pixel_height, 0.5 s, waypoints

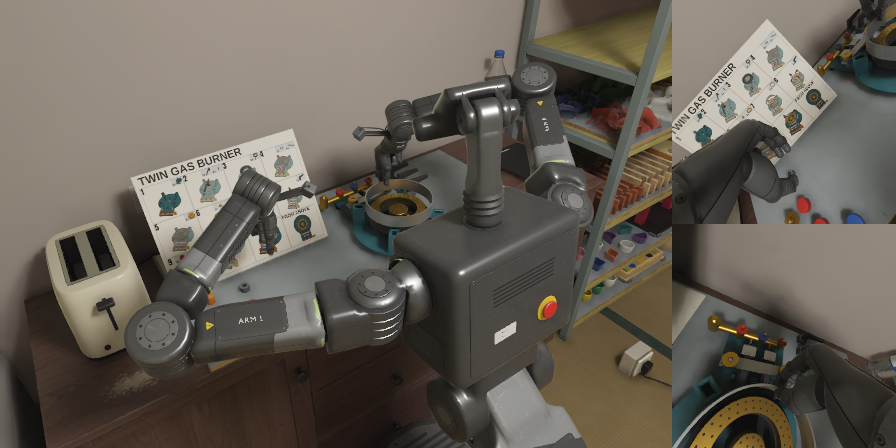R 98 718 1189, 3 99 -15, -21 15 97, 0, tips 14 40 124, 24 49 125, 7 51 125, -10 43 56, -22 42 51. L -185 679 881, 0 100 0, 29 0 -96, 34, tips 15 -23 124, 23 -71 126, 6 -71 126, -10 -40 66, -22 -39 60. Base. Camera 847, -3 59 81, 100 5 0

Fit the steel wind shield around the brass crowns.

R384188102499500500501t510548465i492475485m497477484r500500500l501499501 Lt500501500r500500500l500500500 B500500500
